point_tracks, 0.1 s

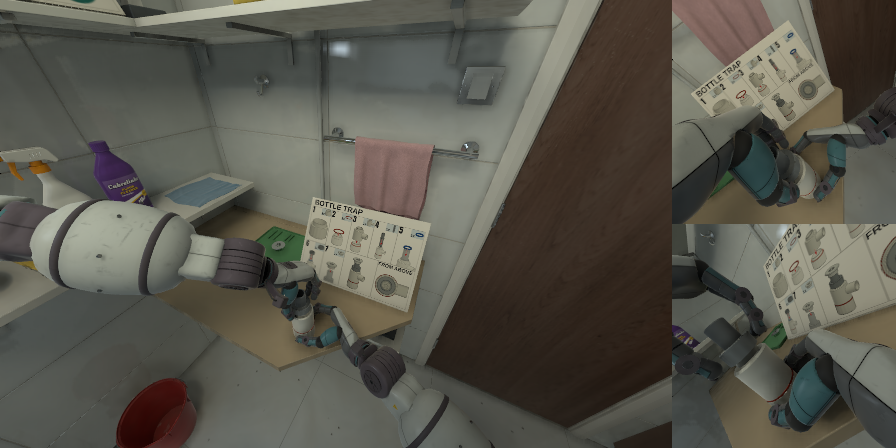R -92 306 673, -95 18 26, 11 -57 82, 58, tips 22 19 153, 31 96 155, 7 98 155. L -95 214 607, 1 84 55, -56 46 -69, 62, tips 21 -17 154, 33 -99 155, 9 -99 155. Base. Camera 661, 0 -82 -57
0: (342.6, 322.2, 0.642)
1: (301.3, 337.7, 0.641)
2: (307.1, 313.3, 0.705)
3: (0.022, 0.019, 0.153)
4: (0.031, 0.096, 0.155)
5: (0.007, 0.098, 0.155)
10: (295.5, 269.9, 0.542)
11: (289.6, 312.9, 0.579)
12: (309.7, 291.8, 0.635)
13: (0.021, -0.017, 0.154)
14: (0.033, -0.099, 0.155)
15: (0.009, -0.099, 0.155)
base: (0.000, 0.000, 0.000)

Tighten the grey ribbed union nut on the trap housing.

0: (342.5, 322.9, 0.644)
1: (302.0, 336.0, 0.649)
2: (306.7, 316.2, 0.701)
3: (0.020, 0.055, 0.144)
4: (0.030, 0.073, 0.151)
5: (0.006, 0.085, 0.152)
10: (295.7, 270.2, 0.542)
11: (294.8, 314.9, 0.576)
12: (305.2, 289.8, 0.642)
13: (0.021, -0.016, 0.154)
15: (0.009, -0.100, 0.155)
